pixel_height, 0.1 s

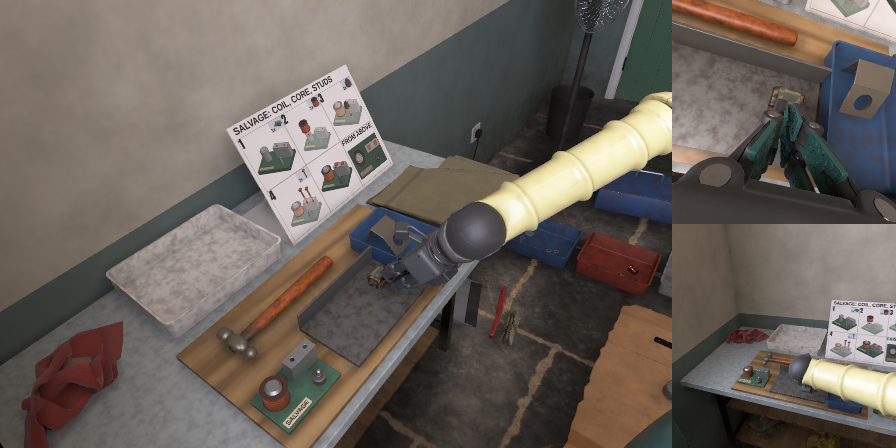R 65 651 644, -48 78 40, 65 0 76, 5. Camera 718, -5 62 78, 100 8 0

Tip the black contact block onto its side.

R392270082485499482496
